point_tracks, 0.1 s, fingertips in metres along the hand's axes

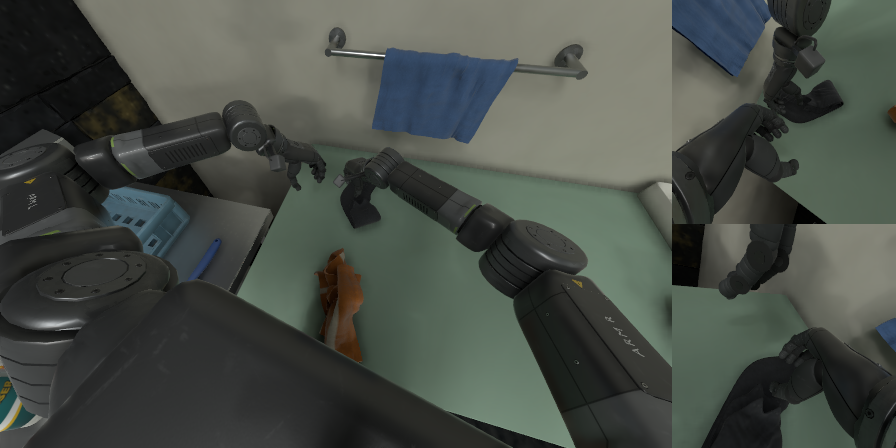R 54 -120 720, -3 46 89, -34 -84 42, 40, tips 15 19 125, 21 74 125, 4 74 125, -13 75 122, -27 77 110. L -76 -115 614, 1 55 83, -85 44 -28, 46, tips 15 -16 124, 21 -77 125, 4 -77 125, -13 -78 121, -28 -80 109. Base. Head 26 54. Camera 578, -1 -55 -83
0: (356.2, 159.3, 0.613)
1: (355.4, 193.0, 0.708)
2: (348.5, 178.7, 0.733)
3 thumb: (0.015, 0.019, 0.125)
4 index: (0.021, 0.074, 0.125)
5 middle: (0.004, 0.074, 0.125)
6 ring: (-0.013, 0.075, 0.122)
7 little: (-0.027, 0.077, 0.110)
10: (301.4, 144.0, 0.514)
11: (296.6, 185.8, 0.605)
12: (317.9, 176.5, 0.623)
13 thumb: (0.015, -0.016, 0.124)
14 index: (0.021, -0.077, 0.125)
15 middle: (0.004, -0.077, 0.125)
16 ring: (-0.013, -0.078, 0.121)
17 little: (-0.028, -0.080, 0.109)
base: (0.000, 0.000, 0.000)
head: (0.449, 0.949)

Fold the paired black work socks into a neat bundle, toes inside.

0: (357.4, 155.5, 0.596)
1: (356.7, 191.1, 0.690)
2: (349.2, 175.6, 0.716)
3 thumb: (0.015, 0.017, 0.125)
4 index: (0.021, 0.076, 0.125)
5 middle: (0.004, 0.076, 0.125)
6 ring: (-0.013, 0.076, 0.122)
7 little: (-0.028, 0.078, 0.110)
10: (301.4, 144.0, 0.514)
11: (296.5, 185.8, 0.605)
12: (317.9, 176.5, 0.623)
16 ring: (-0.013, -0.077, 0.122)
